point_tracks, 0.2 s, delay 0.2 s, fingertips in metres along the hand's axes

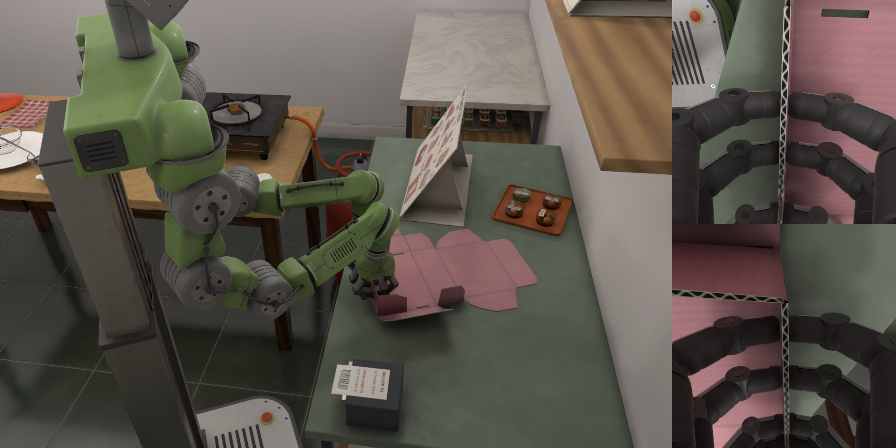R 92 172 1518, -2 70 72, -98 14 -16, 0, tips 18 -7 130, 18 7 130, -18 7 130, -18 -8 130. L 71 113 1595, 1 80 60, 98 -13 16, 0, tips 18 7 131, 18 -6 131, -18 -6 131, -18 8 130. Base. Camera 1098, -4 -79 -61
0: (374.5, 260.1, 1.432)
1: (375.2, 290.4, 1.520)
2: (367.5, 291.6, 1.517)
3 thumb: (0.018, -0.007, 0.130)
4 index: (0.018, 0.007, 0.130)
5 middle: (-0.018, 0.007, 0.130)
6 ring: (-0.018, -0.008, 0.130)
10: (362.7, 229.5, 1.523)
11: (365.5, 264.7, 1.597)
12: (358.2, 265.8, 1.593)
13 thumb: (0.018, 0.007, 0.131)
14 index: (0.018, -0.006, 0.131)
15 middle: (-0.018, -0.006, 0.131)
16 ring: (-0.018, 0.008, 0.130)
base: (0.000, 0.000, 0.000)

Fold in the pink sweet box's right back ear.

0: (374.2, 261.8, 1.425)
1: (374.7, 292.1, 1.513)
2: (367.0, 293.5, 1.510)
3 thumb: (0.018, 0.007, 0.119)
4 index: (0.018, -0.018, 0.112)
5 middle: (-0.018, -0.016, 0.113)
6 ring: (-0.018, 0.015, 0.113)
10: (361.9, 231.2, 1.516)
11: (364.6, 266.4, 1.590)
12: (357.3, 267.6, 1.586)
13 thumb: (0.018, -0.005, 0.122)
14 index: (0.019, 0.017, 0.114)
15 middle: (-0.017, 0.018, 0.113)
16 ring: (-0.017, -0.019, 0.104)
base: (0.000, -0.001, 0.001)
